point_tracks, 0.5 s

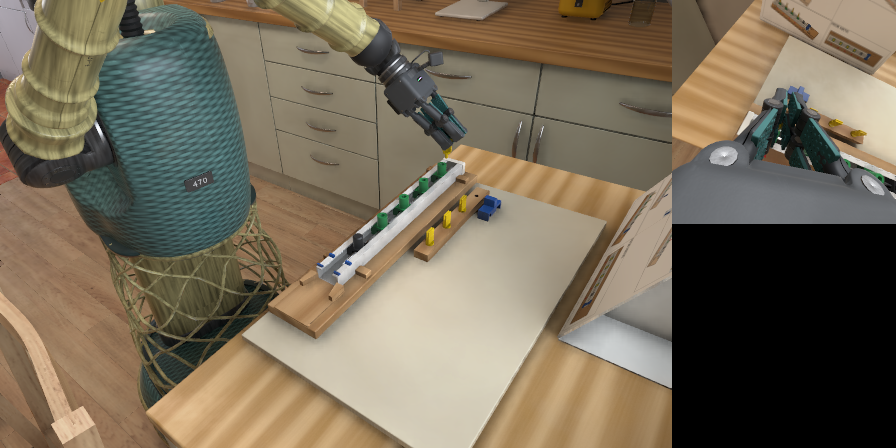R 219 -171 952, 68 73 10, -49 55 -67, 5. Base. Camera 587, -8 -80 -59
0: (407.7, 86.4, 0.939)
1: (451.6, 130.9, 0.961)
2: (447.2, 136.6, 0.943)
base: (0.000, 0.000, 0.000)

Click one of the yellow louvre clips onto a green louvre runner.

0: (407.5, 89.0, 0.959)
1: (447.6, 136.5, 0.969)
2: (442.5, 140.7, 0.957)
